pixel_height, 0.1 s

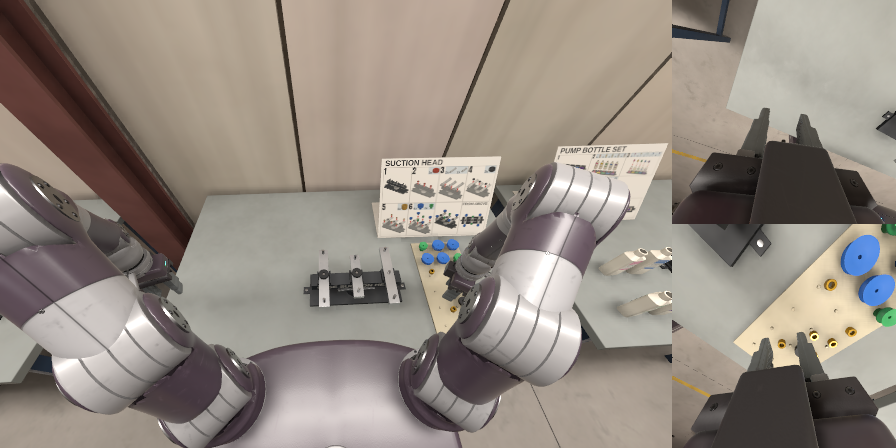R 342 694 305, -1 100 -1, 49 1 87, 37. L -430 594 259, 0 100 -1, 94 0 34, 40. Base. Camera 783, 0 78 63, 100 0 0

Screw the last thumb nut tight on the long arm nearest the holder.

R460293075500460499497 L167290189 B500500500
